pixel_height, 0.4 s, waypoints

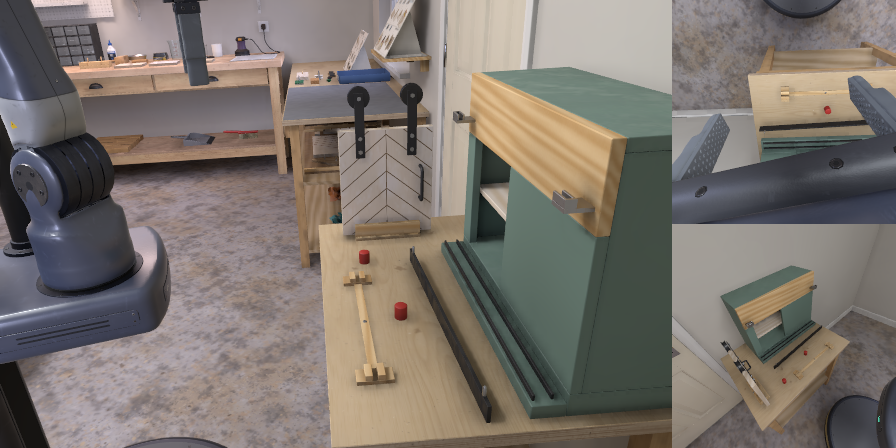R -173 73 640, 0 100 0, -31 0 95, 110. Base. Camera 561, -2 41 91, 100 5 0

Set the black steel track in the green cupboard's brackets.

R191067488500500500500 B512498500
